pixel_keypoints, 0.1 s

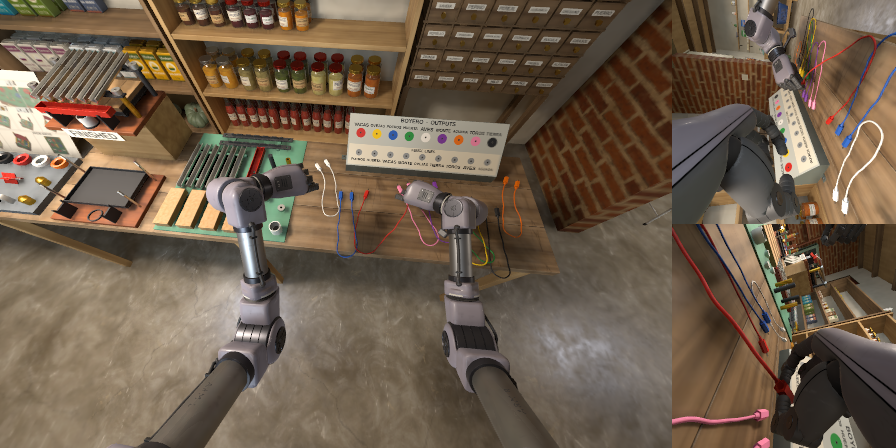R 245 -94 775, -1 -21 98, -94 -34 -8, 3, tips 15 32 108, 22 55 109, 5 45 63, -12 43 55, -28 40 51. L -99 -122 643, 10 -35 93, -99 6 13, 12, tips 16 -27 109, 23 -66 109, 5 -43 75, -11 -40 66, -27 -38 60. Base. Head 0 63. Camera 1538, 0 -45 -89

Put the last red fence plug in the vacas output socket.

R581464500570459500567457501t502508496i499494497m500499500r500501500l500499500 L452449500458436501471435499t500500500i500500500m500500500r500500499l500500499 B500499500
